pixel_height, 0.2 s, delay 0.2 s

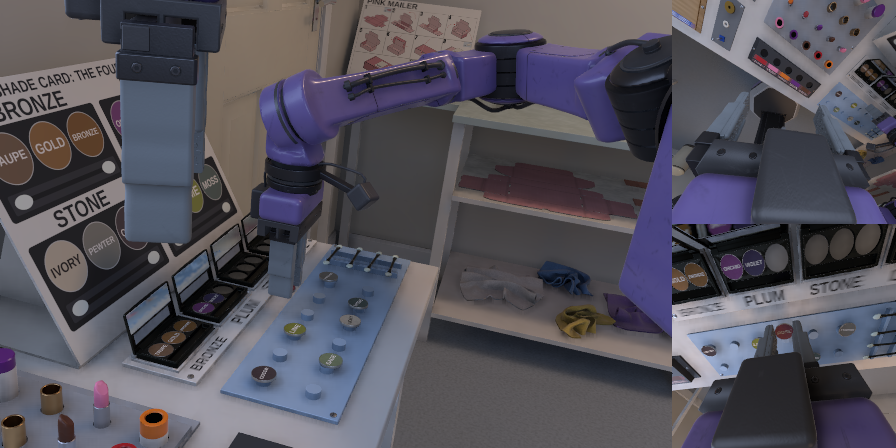R -24 365 718, 0 100 0, 26 0 97, 25. L -75 114 329, 0 100 0, -13 0 99, 94. Base. Camera 409, 4 37 93, 99 -10 0

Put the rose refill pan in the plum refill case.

R224268037500501500497 L169178294500500500500 B500500500
